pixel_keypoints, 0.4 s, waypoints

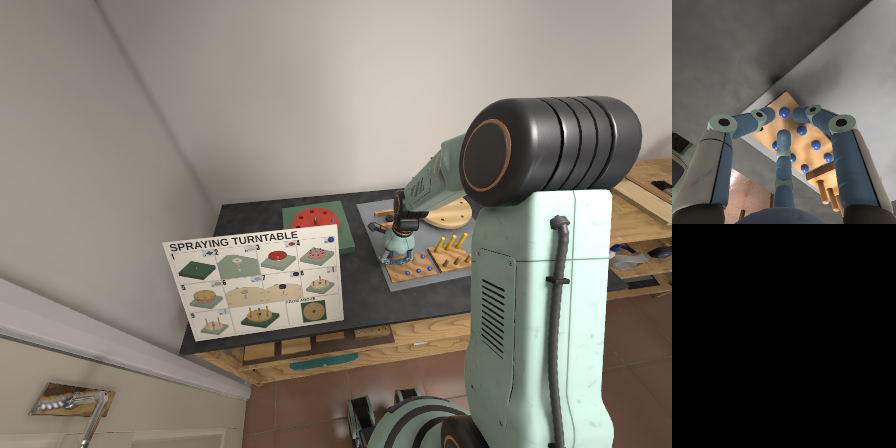R 191 117 758, 0 66 75, 85 -39 35, 24, tips 0 -20 146, 18 10 146, -18 10 146. Base. Camera 692, 0 -67 -74

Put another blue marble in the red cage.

R561523522550558522558552517t500500500i500500500m500499500
